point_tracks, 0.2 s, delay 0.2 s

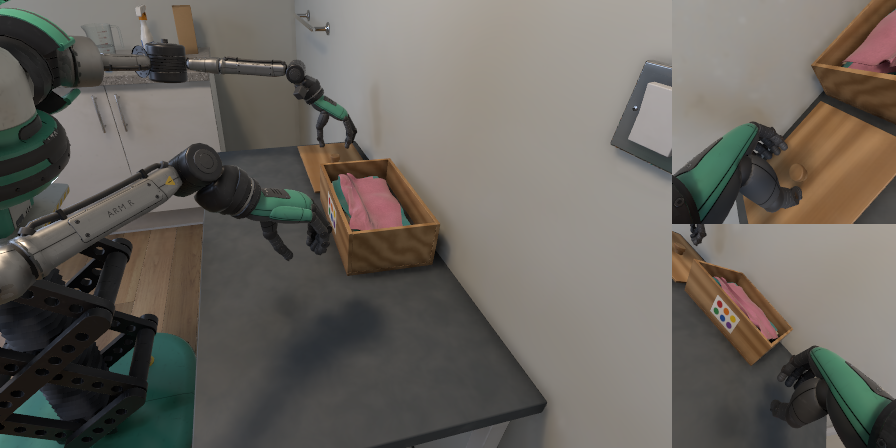R -60 37 641, 19 79 59, 87 -41 28, 28, tips 15 26 125, 21 68 125, 4 68 125, -12 69 122, -28 70 110. L -3 -236 1142, -1 82 57, -100 -2 1, 57, tips 15 -11 124, 21 -82 125, 4 -83 125, -13 -83 122, -27 -86 110. Base. Camera 1312, 2 -82 -56
0: (278.6, 183.7, 0.570)
1: (285.3, 252.0, 0.635)
2: (311.2, 239.5, 0.648)
3: (0.015, 0.026, 0.125)
4: (0.021, 0.068, 0.125)
5: (0.004, 0.068, 0.125)
6: (-0.012, 0.069, 0.122)
7: (-0.028, 0.070, 0.110)
10: (334.1, 101.0, 1.073)
11: (320.7, 141.9, 1.142)
12: (346.9, 142.3, 1.141)
13: (0.015, -0.011, 0.124)
14: (0.021, -0.082, 0.125)
15: (0.004, -0.083, 0.125)
16: (-0.013, -0.083, 0.122)
17: (-0.027, -0.086, 0.110)
base: (0.000, 0.000, 0.000)

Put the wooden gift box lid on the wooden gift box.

0: (278.6, 183.9, 0.570)
1: (285.3, 252.2, 0.634)
2: (311.2, 239.7, 0.648)
10: (334.2, 102.0, 1.075)
11: (320.8, 142.8, 1.144)
12: (347.1, 143.2, 1.143)
14: (0.021, -0.083, 0.125)
